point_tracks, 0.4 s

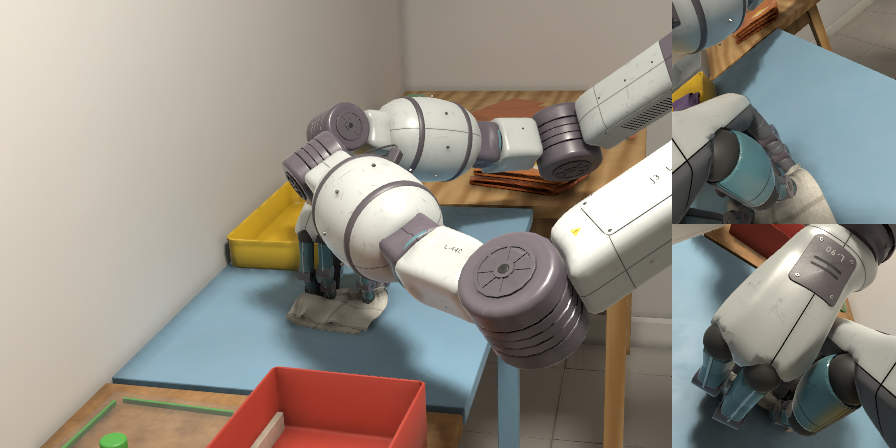R -12 97 1623, 6 95 32, -40 31 -86, 3, tips 22 44 154, 30 70 155, 6 65 155. L 56 101 1598, 5 95 30, -41 29 -86, 4, tips 21 -46 153, 30 -72 155, 6 -69 155. Base. Camera 645, -6 -94 -33
0: (323.0, 212.3, 1.585)
1: (330.4, 281.3, 1.633)
2: (324.4, 286.5, 1.613)
3: (0.022, 0.044, 0.154)
4: (0.030, 0.070, 0.155)
5: (0.006, 0.065, 0.155)
10: (367.2, 214.3, 1.563)
11: (367.6, 290.2, 1.588)
12: (373.5, 284.9, 1.609)
13: (0.021, -0.046, 0.153)
14: (0.030, -0.072, 0.155)
15: (0.006, -0.069, 0.155)
base: (0.000, 0.000, 0.000)

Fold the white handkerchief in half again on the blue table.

0: (322.2, 214.8, 1.585)
1: (329.5, 284.0, 1.632)
2: (324.4, 288.6, 1.615)
3: (0.024, 0.072, 0.143)
4: (0.029, 0.053, 0.148)
5: (0.006, 0.057, 0.150)
10: (366.0, 217.6, 1.562)
11: (367.2, 293.0, 1.589)
12: (372.1, 288.5, 1.606)
13: (0.022, -0.047, 0.153)
14: (0.030, -0.062, 0.155)
15: (0.006, -0.061, 0.155)
